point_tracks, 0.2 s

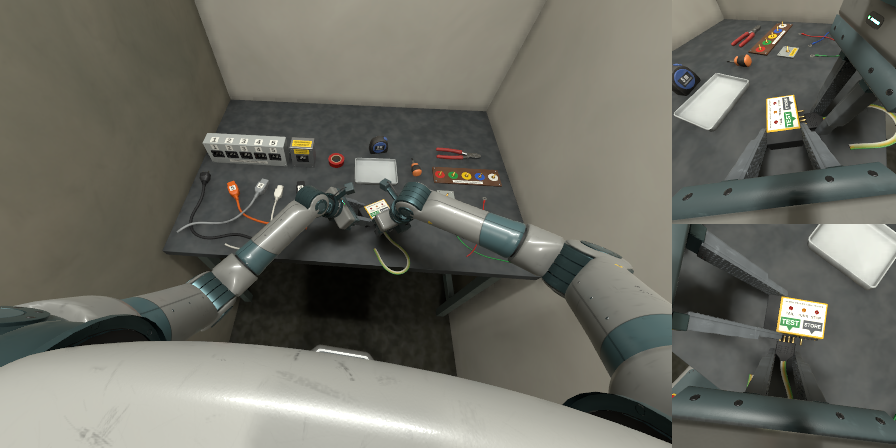R 156 21 887, -11 30 95, 90 -37 22, 32. L 102 -32 905, 64 10 76, 43 77 -47, 60. Camera 789, 0 -52 -86
0: (394.0, 217.8, 0.773)
1: (375.6, 232.3, 0.881)
2: (389.2, 226.4, 0.892)
10: (343.5, 208.3, 0.813)
11: (371.2, 222.6, 0.886)
12: (359.8, 204.7, 0.923)

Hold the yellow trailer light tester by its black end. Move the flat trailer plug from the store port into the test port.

0: (392.5, 215.2, 0.778)
1: (376.3, 228.8, 0.888)
2: (385.4, 224.8, 0.896)
10: (343.5, 208.5, 0.814)
11: (370.0, 220.8, 0.891)
12: (361.2, 206.9, 0.920)
